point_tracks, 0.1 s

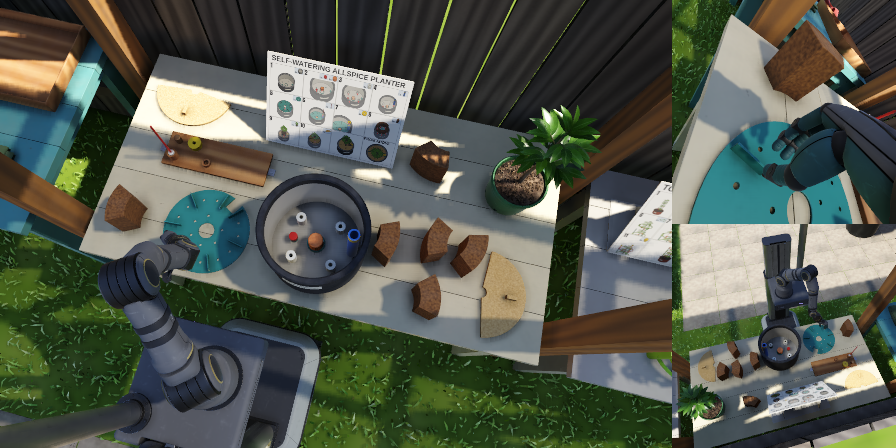R -464 66 1379, 0 28 96, -70 -69 20, 16, tips 13 25 104, 18 54 105, 3 54 105. Base. Camera 1395, 0 -28 -96
0: (162.3, 235.2, 1.264)
1: (180.8, 249.9, 1.376)
2: (173.0, 241.4, 1.383)
3: (0.013, 0.025, 0.104)
4: (0.018, 0.054, 0.105)
5: (0.003, 0.054, 0.105)
base: (0.000, 0.000, 0.000)

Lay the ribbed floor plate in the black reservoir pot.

0: (162.6, 235.3, 1.266)
1: (181.0, 250.0, 1.377)
2: (173.3, 241.5, 1.384)
3: (0.013, 0.025, 0.105)
4: (0.018, 0.053, 0.106)
5: (0.004, 0.054, 0.105)
